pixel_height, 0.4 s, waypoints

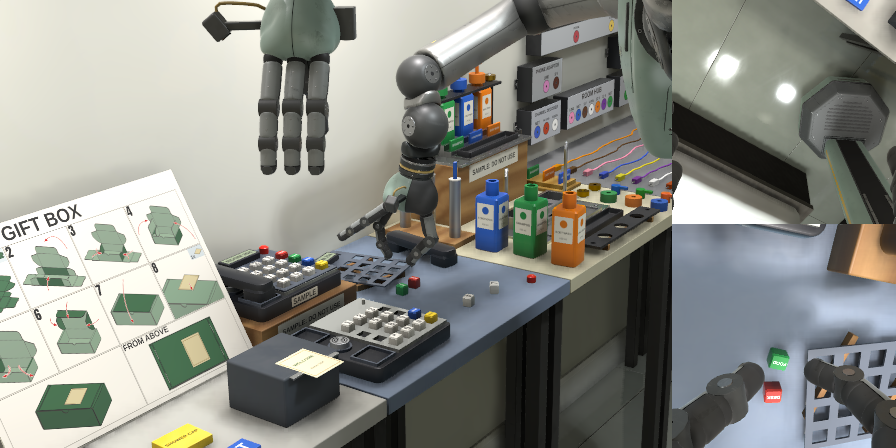R 88 656 1816, -19 98 7, -90 -20 38, 24, tips 0 -22 145, 23 101 131, 0 20 147, -23 99 132. L -39 272 1100, 0 100 0, 16 0 99, 126, tips 0 76 145, 23 -74 147, 0 -74 147, -23 -74 147. Base. Camera 743, -1 31 95, 100 3 0

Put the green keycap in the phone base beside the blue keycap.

R402268046501529501501t500499500i500502498m500500500r500503497 L305138472500500500500 B500500500
